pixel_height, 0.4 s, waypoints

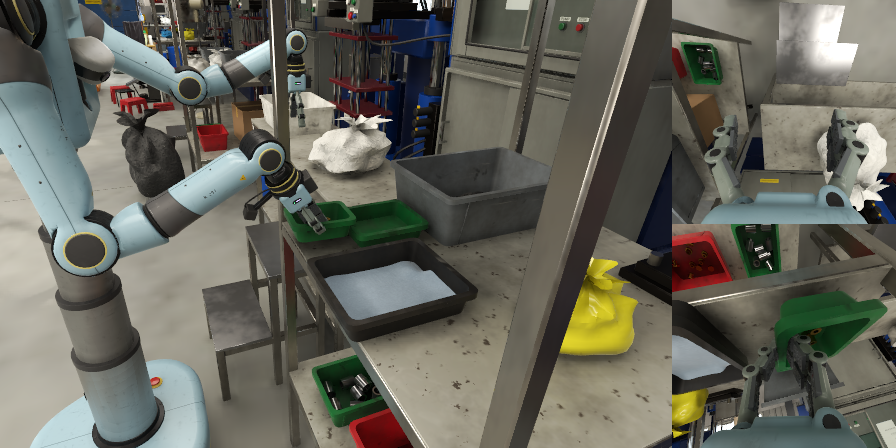R -30 430 815, 42 83 35, -36 -20 91, 4. L -120 331 1317, 0 100 0, -38 0 93, 104. Camera 497, 1 46 89, 100 -1 0

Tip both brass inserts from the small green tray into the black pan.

R318205116500500500496 L295121166
